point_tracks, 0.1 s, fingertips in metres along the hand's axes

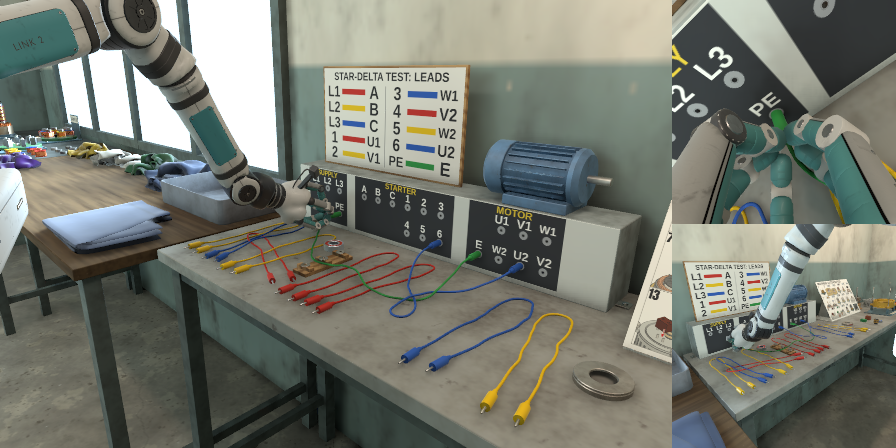R -28 -30 1224, 70 21 68, -31 95 2, 13, tips 0 -11 141, 12 -4 146, 12 11 144, -12 12 144, -13 -3 145. Camera 403, -1 -95 -31
0: (286.8, 199.1, 1.141)
1: (325.8, 204.7, 1.223)
2: (321.7, 217.3, 1.224)
3 thumb: (0.000, -0.011, 0.141)
4 index: (0.012, -0.004, 0.146)
5 middle: (0.012, 0.011, 0.144)
6 ring: (-0.012, 0.012, 0.144)
7 little: (-0.013, -0.003, 0.145)

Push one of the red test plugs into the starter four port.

0: (272.9, 185.6, 1.098)
1: (317.7, 194.0, 1.170)
2: (310.1, 209.9, 1.175)
3 thumb: (0.000, -0.018, 0.145)
4 index: (0.020, -0.006, 0.147)
5 middle: (0.013, 0.016, 0.146)
6 ring: (-0.013, 0.016, 0.146)
7 little: (-0.021, -0.006, 0.146)
